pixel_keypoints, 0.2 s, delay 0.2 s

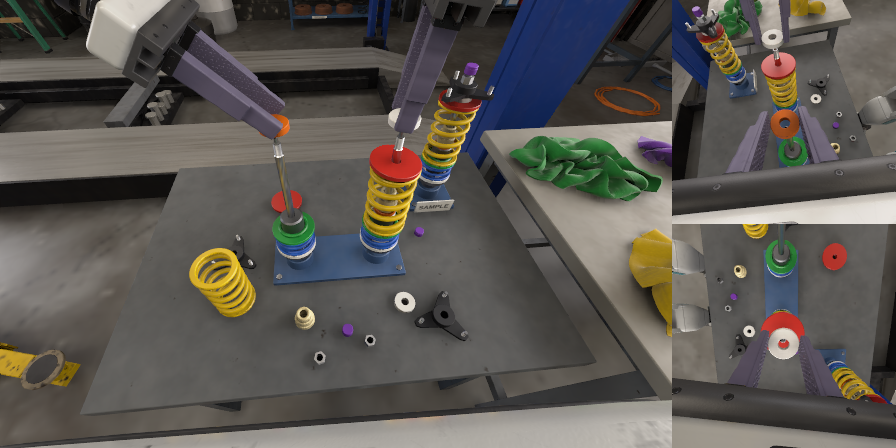R 92 -152 364, -14 60 79, 7 -79 61, 43. L -84 -141 351, 70 40 59, 6 79 -61, 41. Base. Head -3 52. Camera 1283, 0 -61 -79

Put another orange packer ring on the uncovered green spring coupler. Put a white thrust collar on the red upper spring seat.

R600209569565372563562341541 L349266567437380565440347544 B500500500
